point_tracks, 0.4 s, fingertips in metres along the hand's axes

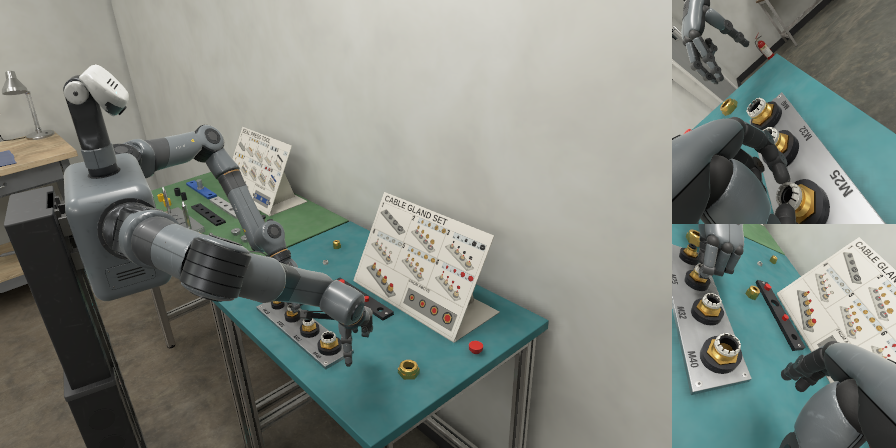R 44 286 1300, 9 89 45, 26 -46 85, 96, tips 17 -12 122, 29 105 124, 6 106 125, -13 40 66. L -122 242 1573, 12 89 43, -57 -30 77, 9, tips 17 -28 108, 25 -62 109, 6 -44 70, -13 -41 62. Base. Camera 959, -9 -89 -45
0: (349.5, 301.5, 1.246)
1: (347.7, 359.1, 1.251)
2: (358.8, 327.5, 1.349)
3 thumb: (0.017, -0.012, 0.122)
4 index: (0.029, 0.105, 0.124)
5 middle: (0.006, 0.106, 0.125)
6 ring: (-0.013, 0.040, 0.066)
10: (285.9, 271.2, 1.520)
11: (290.1, 304.7, 1.584)
12: (295.2, 308.7, 1.562)
13 thumb: (0.017, -0.028, 0.108)
14 index: (0.025, -0.062, 0.109)
15 middle: (0.006, -0.044, 0.070)
16 ring: (-0.013, -0.041, 0.062)
base: (0.000, 0.000, 0.000)

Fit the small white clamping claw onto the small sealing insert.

0: (349.6, 301.7, 1.246)
1: (349.2, 355.3, 1.263)
2: (357.7, 331.3, 1.338)
3 thumb: (0.017, 0.007, 0.123)
4 index: (0.027, 0.089, 0.125)
5 middle: (0.006, 0.090, 0.125)
10: (285.9, 271.2, 1.520)
11: (290.0, 304.5, 1.584)
12: (295.3, 308.9, 1.561)
13 thumb: (0.017, -0.026, 0.108)
14 index: (0.025, -0.063, 0.109)
